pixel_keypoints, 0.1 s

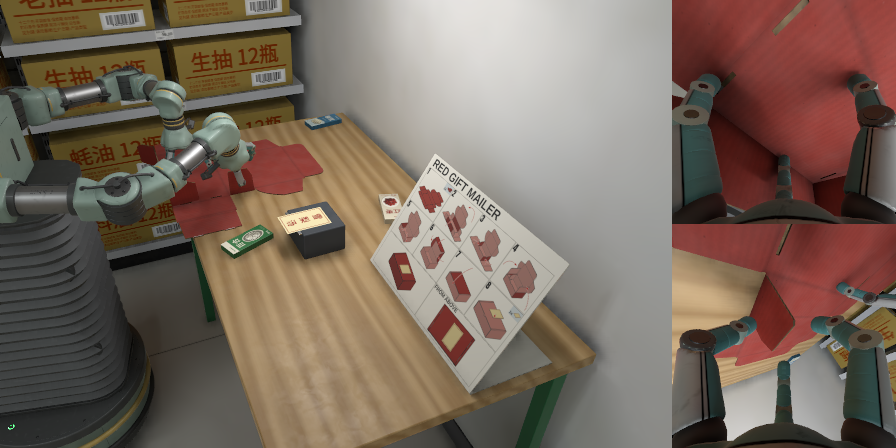R -276 -158 1511, 0 26 97, -30 -92 25, 70, tips 0 -43 146, 37 21 146, -37 21 147. L -466 -161 1631, 0 82 58, 97 -15 20, 142, tips 0 82 146, 71 -41 146, -71 -41 146. Base. Camera 828, 0 -82 -58

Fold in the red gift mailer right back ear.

R378368481390426474385379485t500493500i507504500m493504500 L342362501371411501323421497t500491503i485508505m513506505
